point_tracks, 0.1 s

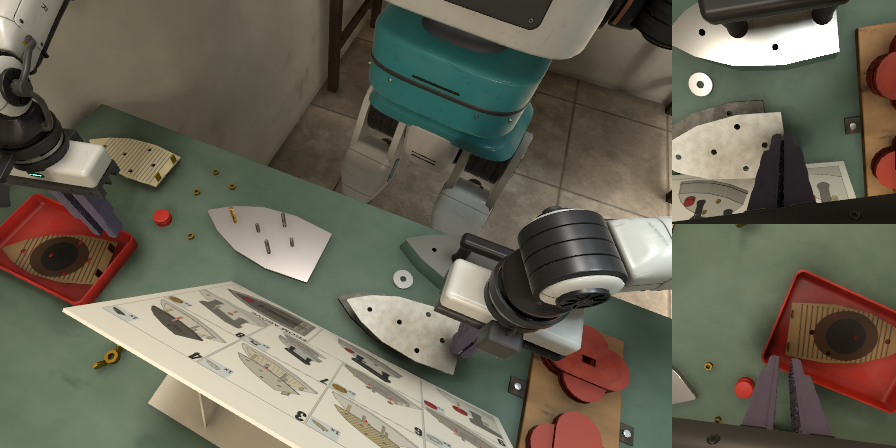R -344 2 594, -4 52 85, -99 -16 4, 13. L 167 159 524, -4 52 86, 92 36 -17, 2. Base. Camera 580, 4 -52 -86
0: (60.9, 174.5, 0.492)
1: (115.2, 226.4, 0.594)
2: (94.0, 222.9, 0.595)
10: (496.9, 314.7, 0.422)
11: (469.6, 347.2, 0.523)
12: (453.4, 340.3, 0.526)
base: (0.000, 0.000, 0.000)

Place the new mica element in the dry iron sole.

0: (83.3, 147.1, 0.512)
1: (131.8, 202.3, 0.613)
2: (111.8, 197.9, 0.616)
10: (496.8, 314.3, 0.422)
11: (468.8, 346.7, 0.522)
12: (454.0, 340.4, 0.526)
